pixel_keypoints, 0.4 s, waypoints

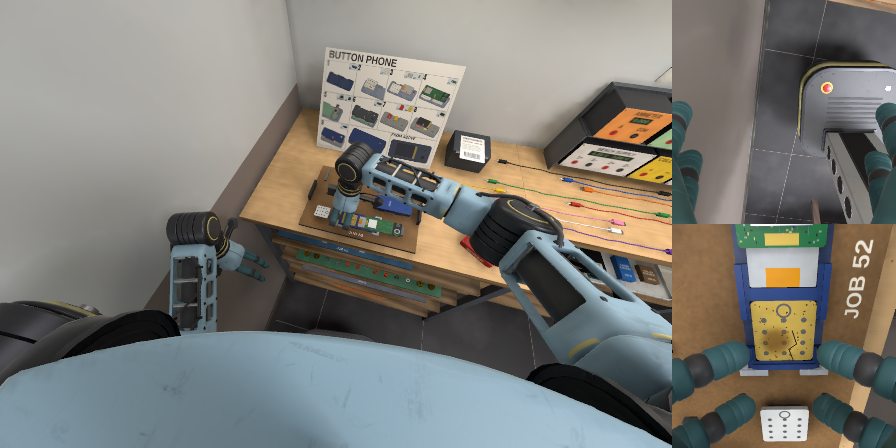R 21 -24 671, -9 48 87, -27 83 -49, 35, tips 19 -26 110, 19 25 110, -19 25 110, -19 -25 110. L -263 122 609, 0 51 86, 99 10 -6, 112, tips 19 66 131, 19 -66 131, -19 -66 131, -19 66 131. Base. Camera 1440, 0 -50 -86

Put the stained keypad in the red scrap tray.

R511453513508480508504498515t500503499i500495498m500495498r500504498 L384539500427569500380561500 B500500500
